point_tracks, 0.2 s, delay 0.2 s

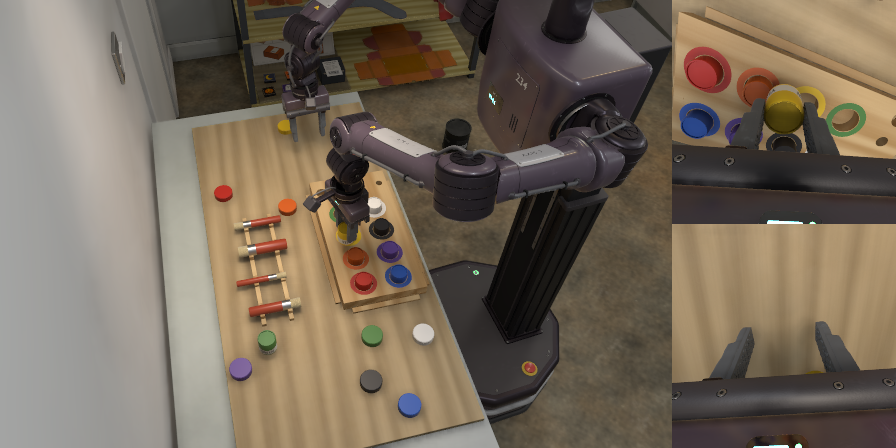R -71 -235 1620, 4 72 69, -95 23 -18, 61. L 23 12 1379, 0 62 78, -50 -68 54, 37. Base. Camera 1204, 0 -62 -78
0: (304.0, 92.4, 1.536)
1: (322.7, 129.1, 1.627)
2: (292.5, 135.6, 1.612)
10: (345.9, 192.5, 1.286)
11: (338.8, 219.8, 1.395)
12: (351.7, 237.3, 1.364)
base: (0.000, 0.000, 0.000)

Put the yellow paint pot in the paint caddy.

0: (285.4, 80.5, 1.582)
1: (303.2, 114.1, 1.681)
2: (274.0, 120.7, 1.665)
10: (348.0, 185.0, 1.327)
11: (342.2, 213.4, 1.434)
12: (352.4, 227.5, 1.408)
